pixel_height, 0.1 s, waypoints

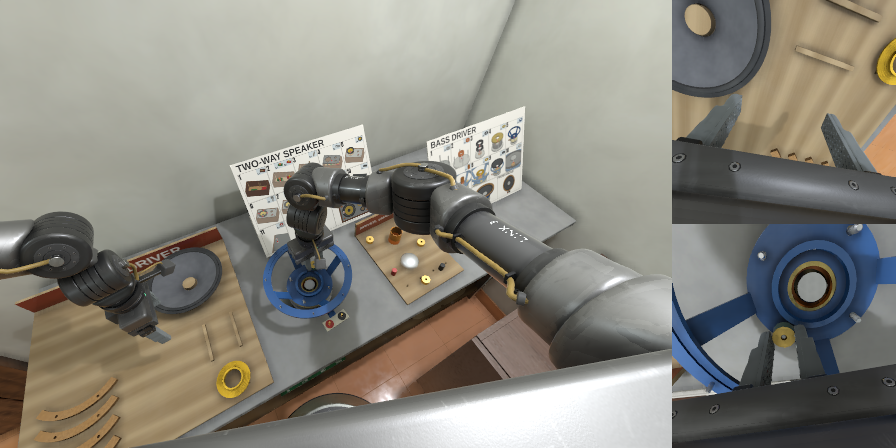R -63 691 397, 0 100 0, -84 0 -54, 24. L -402 631 216, 0 100 0, 55 0 -83, 88. Base. Camera 763, 0 79 61, 100 0 0

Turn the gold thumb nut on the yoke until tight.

R313262072500501500477 L158319132499501499500 B500500500
